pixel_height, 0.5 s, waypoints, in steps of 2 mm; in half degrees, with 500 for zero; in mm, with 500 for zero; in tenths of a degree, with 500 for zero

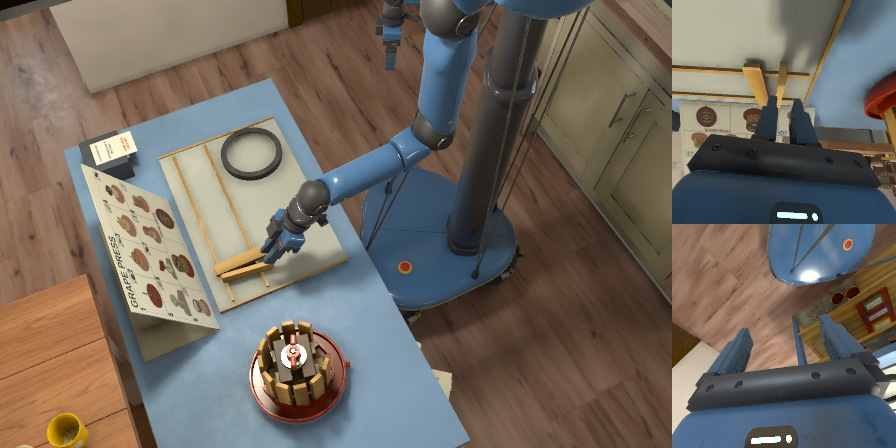R 131 1446 1423, 0 100 0, -7 0 -100, 94. L -190 1480 790, -53 82 -21, 29 -5 -95, 21. Base. Camera 2355, -2 86 51, 100 2 0

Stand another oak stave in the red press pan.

R390052455 L269262411505498502500 B500500500
